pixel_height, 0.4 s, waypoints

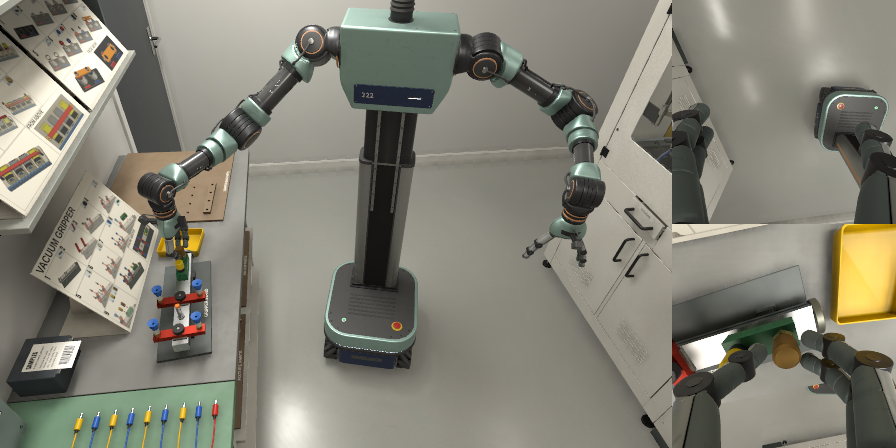R -449 921 919, 0 100 7, 2 -7 100, 30, tips 0 -24 146, 12 23 147, -12 22 147. L 631 908 885, 0 100 0, -99 0 14, 126, tips 0 75 145, 12 -74 147, -12 -74 147. Base. Camera 1046, 1 66 75, 100 -1 0

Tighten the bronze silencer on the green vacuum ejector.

R179248126499391500501t500500500i500500500m500500500 L553256138 B500500500
